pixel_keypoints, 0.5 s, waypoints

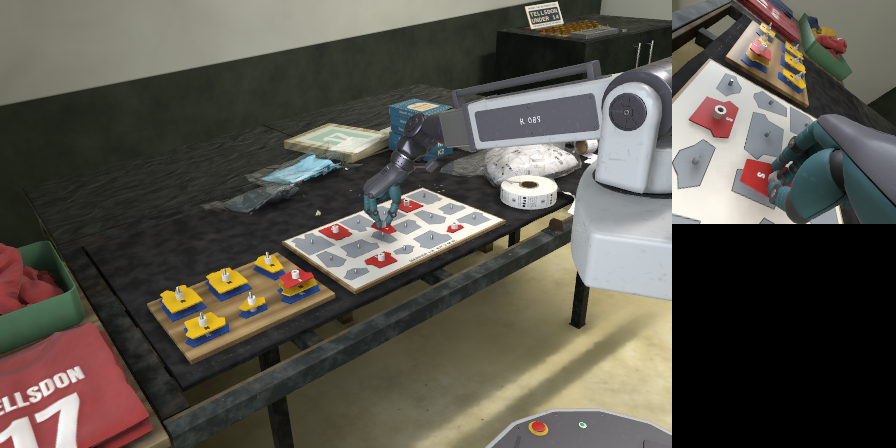R 113 -9 1376, 8 89 44, -96 18 -20, 6, tips 16 36 122, 24 60 122, 6 55 123, -8 29 66, -17 31 58. Base. Camera 662, -8 -89 -44

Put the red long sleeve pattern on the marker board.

R544429504549497504542500504t498506498i500499500m500495498r500500499l501500501 B500500500
